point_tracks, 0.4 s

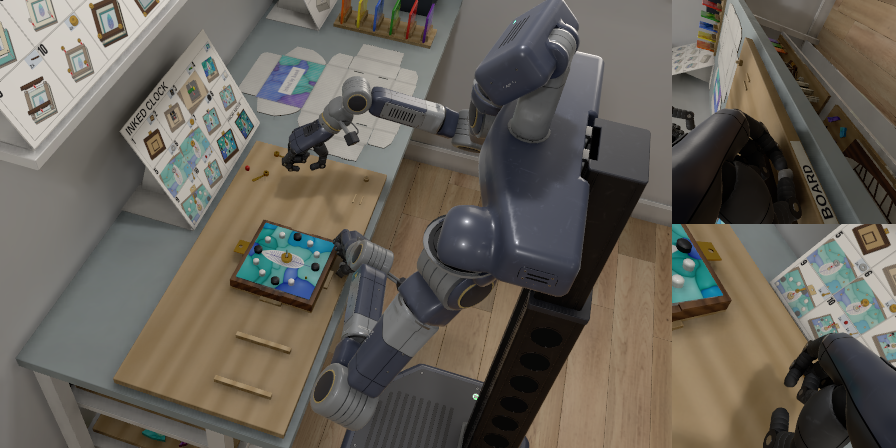R -76 -129 1783, -7 67 74, -98 9 -17, 12, tips 17 28 106, 18 66 108, 7 43 74, -10 40 66, -21 39 60. L 11 94 1684, -52 44 73, -32 69 -65, 2, tips 18 -34 106, 18 -57 108, 7 -44 68, -10 -40 61, -21 -40 56. Base. Camera 1330, 6 -67 -74
0: (305.4, 131.8, 1.694)
1: (310.2, 169.1, 1.785)
2: (297.1, 170.2, 1.780)
3: (0.017, 0.028, 0.106)
4: (0.018, 0.066, 0.108)
5: (0.007, 0.043, 0.074)
6: (-0.010, 0.040, 0.066)
7: (-0.021, 0.039, 0.060)
10: (369.2, 241.9, 1.597)
11: (338.4, 267.7, 1.677)
12: (341.4, 260.8, 1.691)
13: (0.018, -0.034, 0.106)
14: (0.018, -0.057, 0.108)
15: (0.007, -0.044, 0.068)
16: (-0.010, -0.040, 0.061)
17: (-0.021, -0.040, 0.056)
base: (0.000, 0.000, 0.000)

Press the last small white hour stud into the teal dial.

6: (-0.010, 0.041, 0.065)
10: (369.3, 240.4, 1.593)
11: (338.5, 266.1, 1.673)
12: (341.3, 259.7, 1.687)
13: (0.018, -0.039, 0.104)
14: (0.019, -0.050, 0.105)
15: (0.007, -0.044, 0.064)
16: (-0.010, -0.041, 0.057)
17: (-0.021, -0.041, 0.052)
